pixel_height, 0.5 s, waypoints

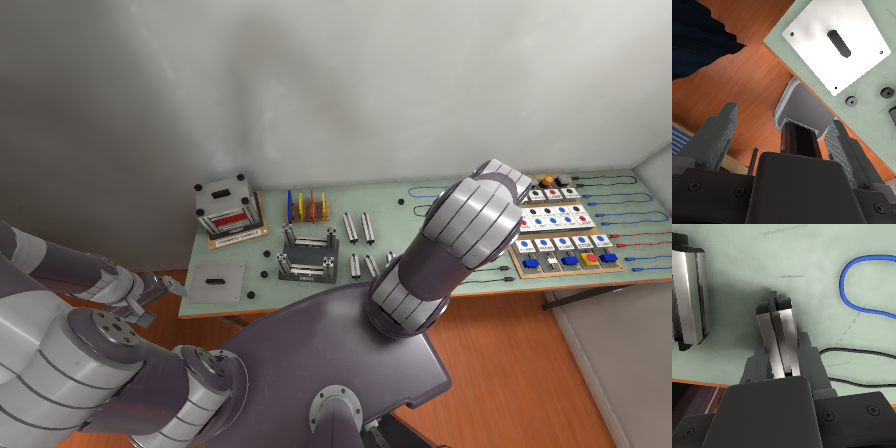R 297 859 296, -1 100 0, 91 1 42, 29. L -440 665 146, -1 100 0, 79 0 61, 94. Base. Camera 882, 0 87 50, 100 0 0

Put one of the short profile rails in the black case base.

R418266057500502500491 L161303217 B500500500
